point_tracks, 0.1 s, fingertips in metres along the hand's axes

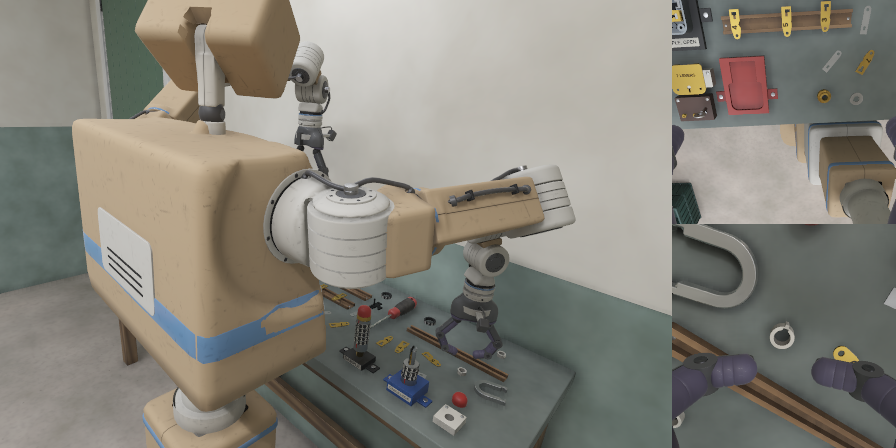R 276 285 873, -8 95 32, -98 -13 14, 31, tips 0 -24 130, 0 24 130. L -76 -102 1049, -8 95 32, 71 27 -65, 126, tips 0 75 146, 0 -74 147. Base. Camera 569, 7 -95 -32
0: (473.8, 306.3, 0.835)
1: (475.6, 357.4, 0.869)
2: (451.3, 353.4, 0.876)
3 thumb: (0.000, -0.024, 0.130)
4 index: (0.000, 0.024, 0.130)
10: (308.3, 136.4, 1.011)
11: (325.4, 189.6, 1.002)
12: (287.8, 177.7, 1.096)
13 thumb: (0.000, 0.075, 0.146)
14 index: (0.000, -0.074, 0.147)
base: (0.000, 0.000, 0.000)

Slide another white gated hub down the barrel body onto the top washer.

0: (473.3, 310.8, 0.838)
1: (475.0, 361.5, 0.872)
2: (451.1, 357.5, 0.879)
4 index: (0.000, 0.023, 0.130)
